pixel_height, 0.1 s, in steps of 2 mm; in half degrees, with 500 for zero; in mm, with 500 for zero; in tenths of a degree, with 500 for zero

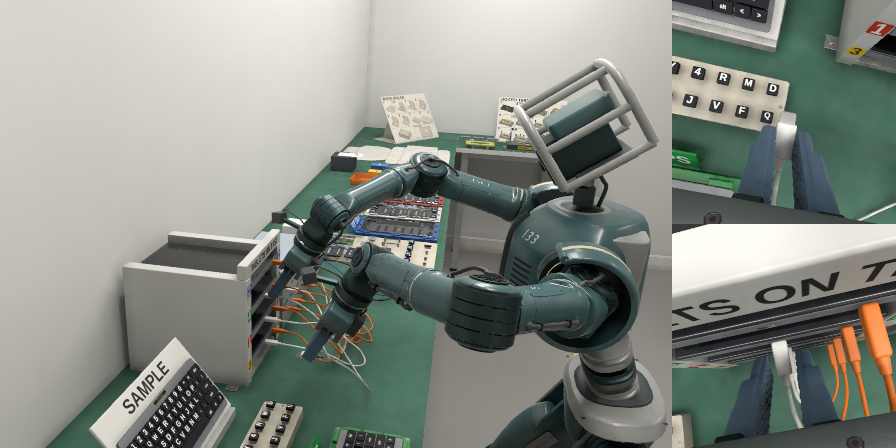R -104 553 1217, -51 86 11, 19 -1 98, 20. L -23 578 1011, -49 87 10, 20 0 98, 15. Base. Camera 1544, 1 31 95, 100 -4 0

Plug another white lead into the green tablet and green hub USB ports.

R286284501500500500500 L312346482500500500485 B500500500
